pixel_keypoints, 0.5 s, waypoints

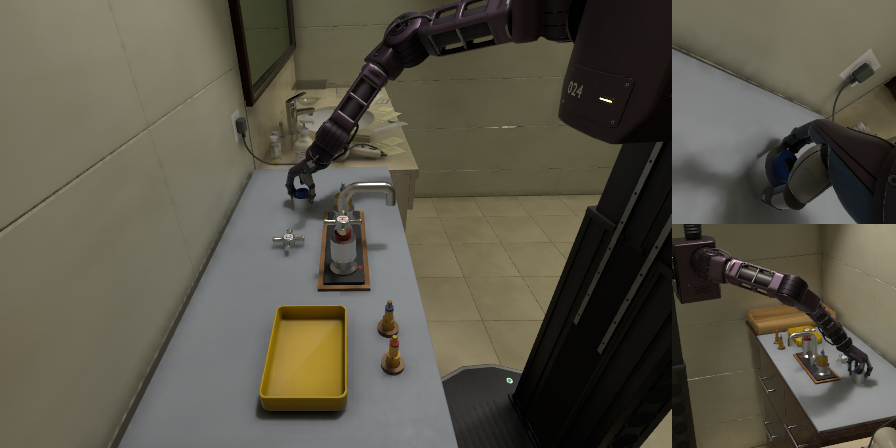R -90 -73 958, 3 84 54, -81 -30 51, 44, tips 13 9 104, 20 66 105, 5 66 105, -8 35 48, -18 34 44. Base. Camera 1321, -3 -84 -54

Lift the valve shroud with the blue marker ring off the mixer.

R462385491477456487454445496t500493500i500509500m500509500r500500501l500500501 B500500500
